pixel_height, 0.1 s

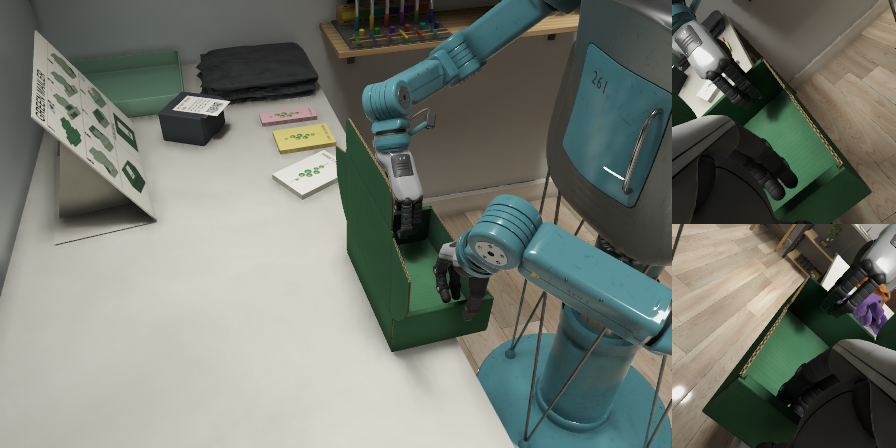R 116 671 846, -2 100 5, 20 5 -98, 27, tips 15 26 124, 21 68 125, 4 68 125. L 179 646 620, 3 99 -10, 32 -10 -94, 31, tips 15 -24 124, 21 -70 126, 4 -70 126. Base. Camera 722, -1 62 78, 100 1 0

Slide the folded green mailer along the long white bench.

R403222050500500500491t500506500i500495500m500496500 L458313050502500500491t500495500i500506500m500506500 B500500500
